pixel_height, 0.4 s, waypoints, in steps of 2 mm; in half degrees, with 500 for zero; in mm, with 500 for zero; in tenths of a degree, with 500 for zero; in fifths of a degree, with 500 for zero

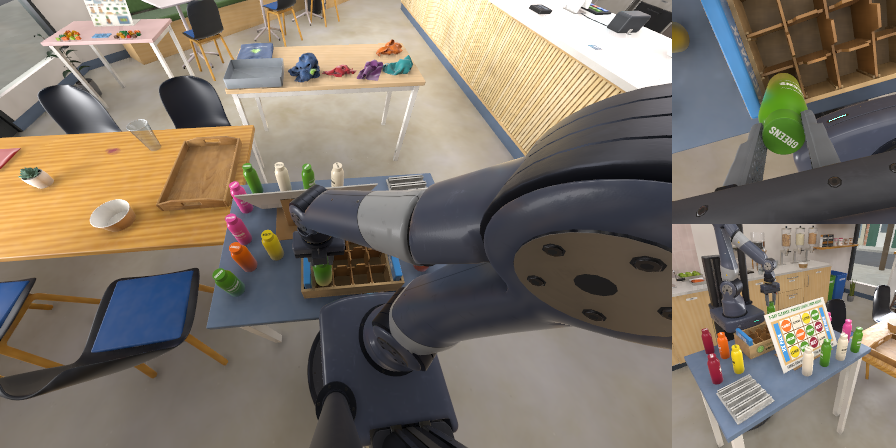R -38 543 237, 0 100 0, 100 0 8, 35. Base. Head -6 57. Camera 1602, 0 84 54, 100 0 0

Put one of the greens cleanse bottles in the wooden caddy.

R322267504500500500465 B500500500 E500500
